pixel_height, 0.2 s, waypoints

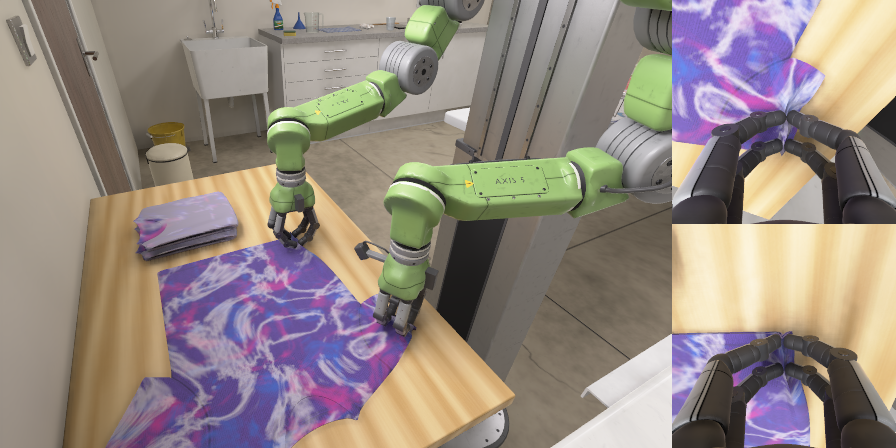R -89 503 672, -1 100 0, 90 1 43, 0, tips 18 -9 142, 18 7 141, -18 8 141, -18 -8 141. L 116 504 438, 0 100 0, 54 0 84, 0, tips 18 10 142, 18 -6 141, -18 -8 141, -18 8 141. Base. Camera 518, 1 57 82, 100 -1 0

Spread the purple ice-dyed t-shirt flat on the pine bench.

R293238014t500514494i500480490m500478490r500522490 L397320014500500500500t500484493i500522489m500523488r500478489 B500500500
